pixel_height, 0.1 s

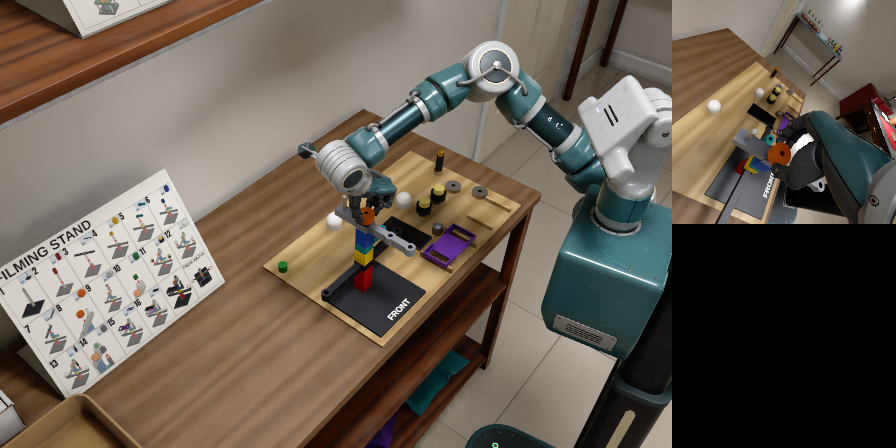R 69 935 1024, 0 100 0, 64 0 77, 27, tips 14 25 124, 25 67 125, 6 67 125, -10 43 56, -22 42 51. Base. Camera 1179, 0 69 73, 100 -1 0

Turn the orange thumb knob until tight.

R365212245500534499485t507529491i497484495m500484494r500500500l501500500 B500500500
